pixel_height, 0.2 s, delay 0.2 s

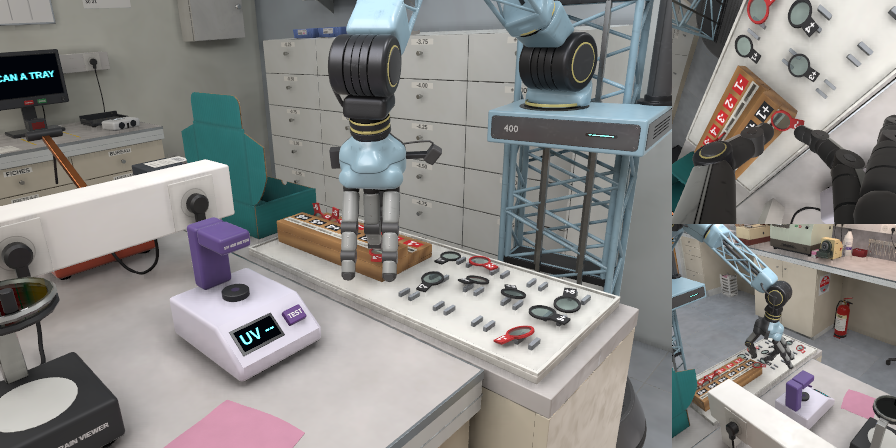R 53 323 827, 6 97 25, -19 25 -95, 27, tips 0 -26 176, 30 125 157, 0 24 178, -30 125 157. Camera 430, -2 35 94, 100 5 0

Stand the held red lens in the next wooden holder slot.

R376233104525566521501t500499500i500500500m500500500r500500500
